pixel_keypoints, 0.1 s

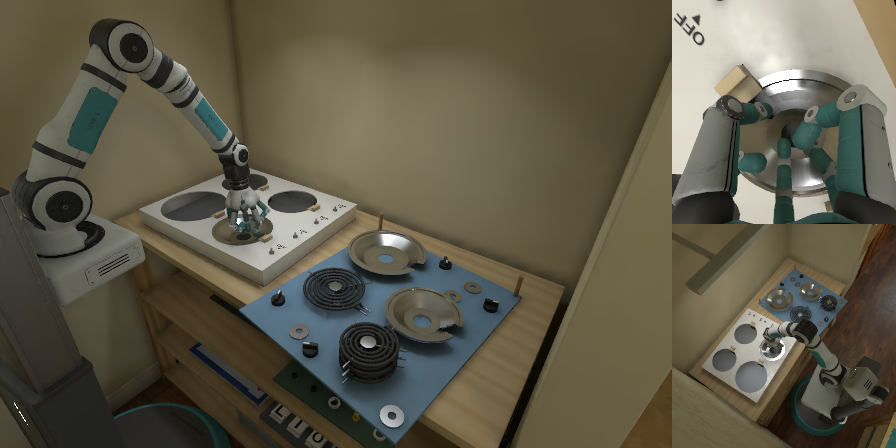R -284 19 1304, 7 89 45, -78 -23 58, 32, tips 0 -35 147, 26 -8 108, 10 15 146, -11 16 147, -26 -8 108. Base. Camera 761, 2 -86 -51

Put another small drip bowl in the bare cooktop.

R410449476424504476412498481t500500500i501499501m500500500r500500500l500500500 B500500500
